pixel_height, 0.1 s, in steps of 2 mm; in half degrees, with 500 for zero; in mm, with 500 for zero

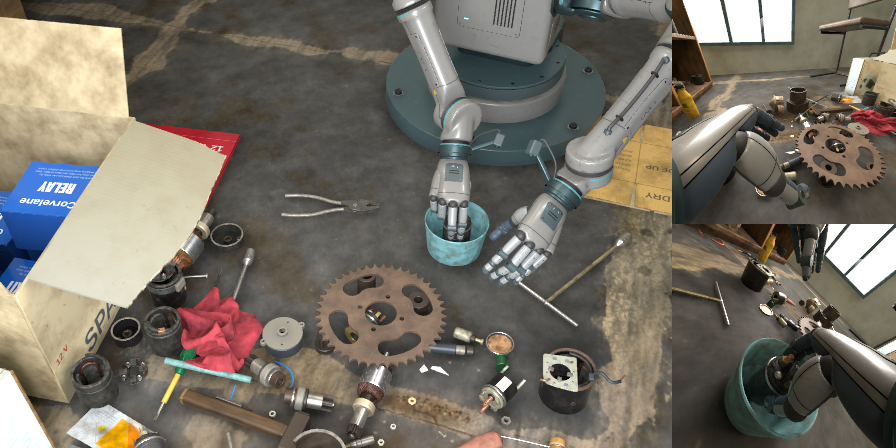R 210 1091 1092, -1 99 -15, -15 -15 -98, 48, tips 15 13 123, 24 77 123, 6 76 123, -8 29 64, -17 31 56. L 245 973 909, -63 77 5, 25 14 96, 85, tips 15 3 122, 21 -97 121, 5 -98 123, -13 -98 119, -28 -97 101. Camera 1154, -2 70 71, 100 3 0

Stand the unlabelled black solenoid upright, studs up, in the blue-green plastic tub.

R455225032500500500485t503537487i498483498m499478492r500500498l501500501 L493251091500500500499t500500500i500500500m500499500r500500500l500500500
